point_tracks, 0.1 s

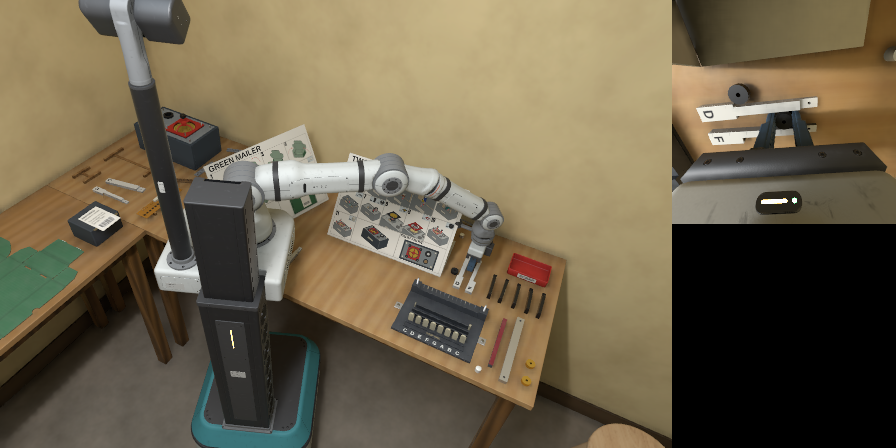R 459 138 1644, -6 73 68, 46 -59 67, 22. Base. Camera 2012, 5 -73 -68
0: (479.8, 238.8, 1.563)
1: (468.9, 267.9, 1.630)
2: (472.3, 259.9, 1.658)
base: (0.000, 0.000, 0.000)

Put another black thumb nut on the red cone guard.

0: (480.0, 238.2, 1.561)
1: (470.0, 265.2, 1.636)
2: (471.6, 261.4, 1.649)
